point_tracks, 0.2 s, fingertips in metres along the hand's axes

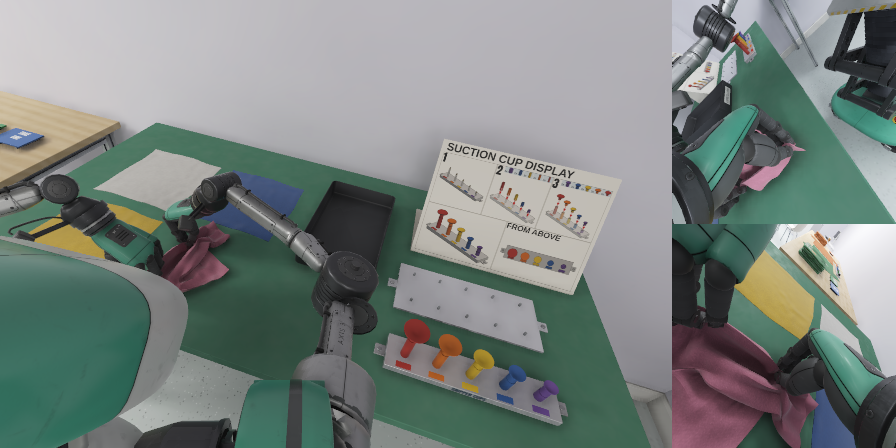R -369 41 794, -16 72 67, -95 -30 10, 0, tips 15 37 124, 21 50 125, 4 49 125, -13 47 122, -28 49 109. L -396 119 659, -12 73 67, -96 -27 13, 0, tips 14 -39 125, 22 -52 126, 4 -52 126, -13 -47 122, -28 -49 109. Base. Camera 619, 11 -74 -67
0: (176.6, 202.3, 0.714)
1: (188.4, 240.9, 0.793)
2: (181.0, 238.4, 0.795)
3 thumb: (0.015, 0.037, 0.124)
4 index: (0.021, 0.050, 0.125)
5 middle: (0.004, 0.049, 0.125)
6 ring: (-0.013, 0.047, 0.122)
7 little: (-0.028, 0.049, 0.109)
10: (121.4, 240.8, 0.578)
11: (136.5, 280.2, 0.660)
12: (145.2, 283.0, 0.658)
13 thumb: (0.014, -0.039, 0.125)
14 index: (0.022, -0.052, 0.126)
15 middle: (0.004, -0.052, 0.126)
16 ring: (-0.013, -0.047, 0.122)
17 little: (-0.028, -0.049, 0.109)
base: (0.000, 0.000, 0.000)

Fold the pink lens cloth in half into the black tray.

0: (176.4, 202.2, 0.714)
1: (188.1, 240.8, 0.794)
2: (180.7, 238.3, 0.796)
3 thumb: (0.017, 0.054, 0.118)
4 index: (0.020, 0.039, 0.122)
5 middle: (0.004, 0.044, 0.123)
6 ring: (-0.013, 0.046, 0.122)
7 little: (-0.028, 0.050, 0.109)
10: (121.3, 240.4, 0.578)
11: (136.5, 279.9, 0.660)
12: (145.1, 282.7, 0.658)
13 thumb: (0.017, -0.061, 0.117)
14 index: (0.020, -0.040, 0.121)
15 middle: (0.005, -0.047, 0.123)
